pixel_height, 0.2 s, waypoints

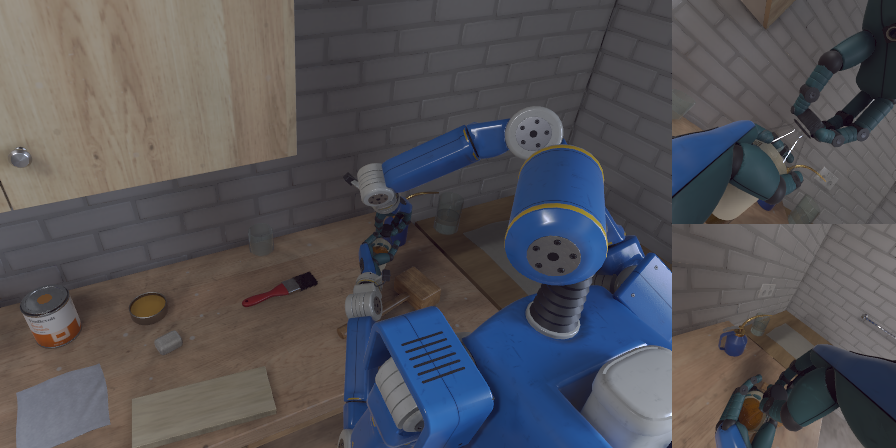R 153 739 980, -14 98 15, 84 3 54, 16, tips 27 29 123, 22 64 126, 4 57 124. L 174 811 1018, 76 -1 65, 64 16 -75, 6, tips 23 -36 122, 25 -68 125, 5 -45 107. Base. Camera 995, 2 59 80, 100 -3 0

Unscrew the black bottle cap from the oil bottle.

R387228256508442491484t491542478i498465482m501491495 L392242184500501501494t501474490i499510499m501508492 B500500500
